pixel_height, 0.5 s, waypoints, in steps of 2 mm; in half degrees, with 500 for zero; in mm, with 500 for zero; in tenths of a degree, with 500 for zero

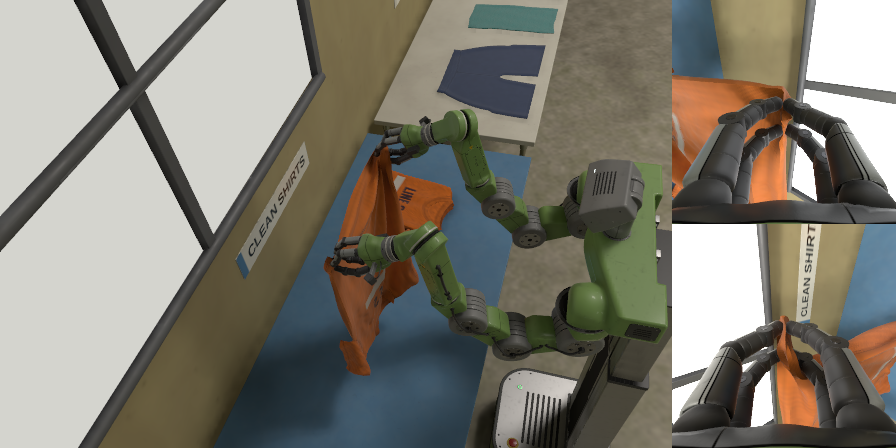R -16 1109 1201, -82 50 27, 48 87 -16, 0, tips 19 -7 147, 18 9 148, -18 8 148, -18 -7 148. L -141 1110 829, -82 50 26, -48 -87 15, 0, tips 17 6 147, 18 -10 147, -18 -8 147, -18 8 148. Base. Camera 2710, -10 76 64, 99 13 0

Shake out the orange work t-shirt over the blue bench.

R381150801500500500500t499536474i500451460m500452459r500547459 L338258800500500500500t501465474i500549459m500548460r500450457 B500500500
